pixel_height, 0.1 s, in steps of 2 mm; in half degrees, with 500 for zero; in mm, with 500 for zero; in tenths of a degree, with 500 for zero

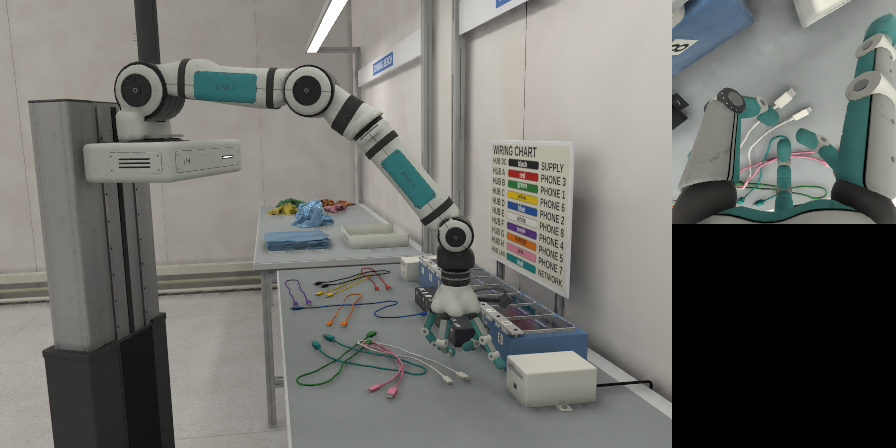R 238 460 1133, 1 100 1, -96 1 -28, 30, tips 0 -23 133, 110 -35 132, 13 18 133, -13 19 132, -111 -36 131. Base. Camera 1366, 0 16 99, 100 3 0

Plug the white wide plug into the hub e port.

R460363440500500500497t500502499i503499497m499498499r500499499l499499499 B500500500
